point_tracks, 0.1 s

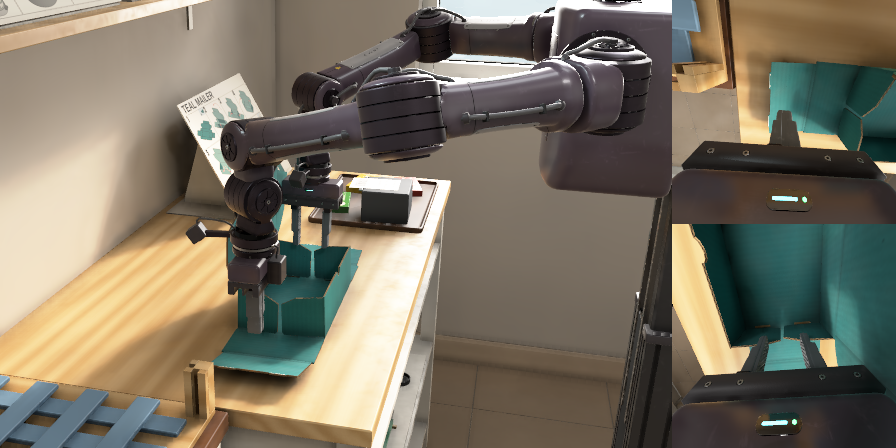R -49 30 1554, -4 95 32, -98 -10 19, 45. L -123 152 1220, -2 93 36, 21 -35 91, 0. Base. Camera 1534, 2 -93 -36
0: (311.6, 179.0, 1.516)
1: (326.3, 240.4, 1.548)
2: (293.7, 236.9, 1.560)
10: (253.4, 250.5, 1.177)
11: (256.5, 320.0, 1.229)
12: (252.5, 326.1, 1.211)
base: (0.000, 0.000, 0.000)

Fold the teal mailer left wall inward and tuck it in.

0: (312.1, 182.4, 1.518)
1: (327.5, 243.4, 1.551)
2: (294.7, 240.1, 1.563)
10: (245.5, 276.2, 1.152)
11: (249.3, 345.9, 1.204)
12: (245.2, 352.5, 1.186)
